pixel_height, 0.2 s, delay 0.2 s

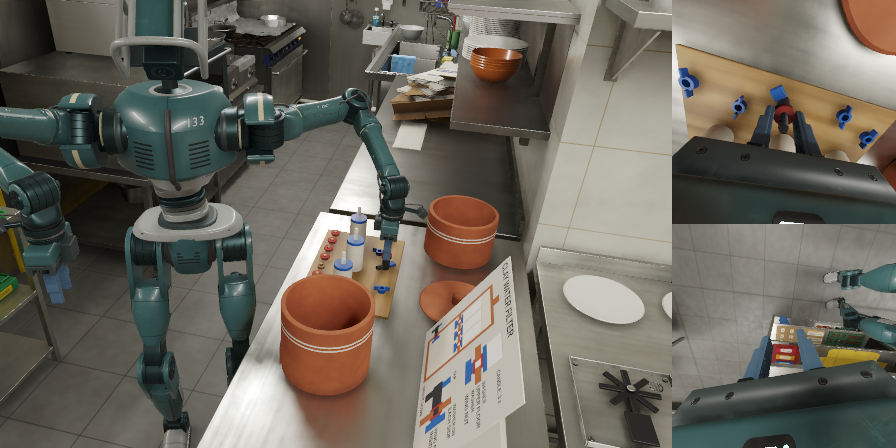R -496 656 822, 0 100 1, -12 -1 99, 34. L 183 851 1285, -1 100 1, -17 1 -99, 27. Base. Camera 919, 2 51 86, 100 -4 0

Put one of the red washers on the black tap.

R060289262 L386251068500500500474 B500500500
